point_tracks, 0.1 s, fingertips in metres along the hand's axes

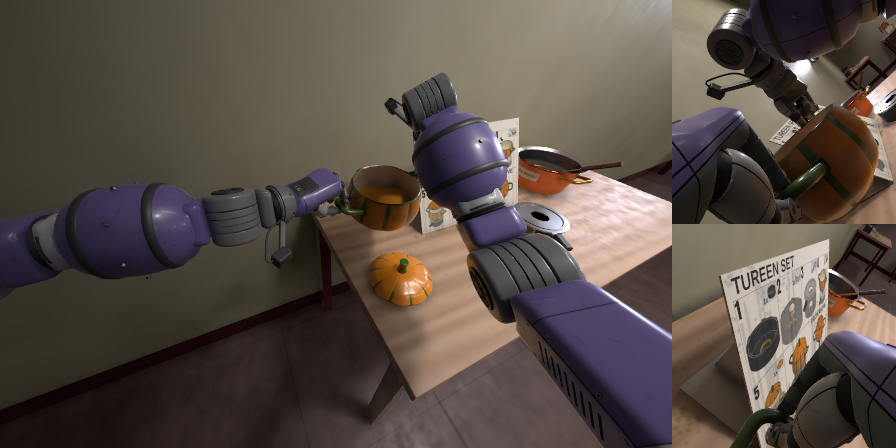R 213 -118 566, -10 64 76, 85 -34 40, 0, tips 16 38 124, 18 53 125, 7 45 63, -10 43 56. L 10 -38 471, 37 20 90, -67 73 11, 0, tips 16 -38 124, 17 -52 125, 6 -45 63, -10 -43 56. Base. Head 5 43. Camera 506, 0 -74 -68
0: (441.5, 130.8, 0.474)
1: (416.7, 177.1, 0.562)
2: (422.3, 175.1, 0.570)
3 thumb: (0.016, 0.038, 0.124)
4 index: (0.018, 0.053, 0.125)
5 middle: (0.007, 0.045, 0.063)
6 ring: (-0.010, 0.043, 0.056)
10: (313.3, 184.3, 0.363)
11: (336.4, 208.4, 0.473)
12: (342.8, 201.3, 0.470)
13 thumb: (0.016, -0.038, 0.124)
14 index: (0.017, -0.052, 0.125)
15 middle: (0.006, -0.045, 0.063)
16 ring: (-0.010, -0.043, 0.056)
base: (0.000, 0.000, 0.000)
head: (0.089, 0.742)

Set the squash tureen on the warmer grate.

0: (442.6, 129.1, 0.472)
1: (417.4, 175.7, 0.560)
2: (423.0, 173.7, 0.567)
3 thumb: (0.018, 0.064, 0.113)
4 index: (0.020, 0.031, 0.114)
10: (312.8, 183.9, 0.361)
11: (336.1, 208.1, 0.471)
12: (342.5, 201.0, 0.469)
13 thumb: (0.020, -0.062, 0.113)
14 index: (0.021, -0.029, 0.114)
16 ring: (-0.010, -0.042, 0.056)
base: (-0.028, -0.032, -0.011)
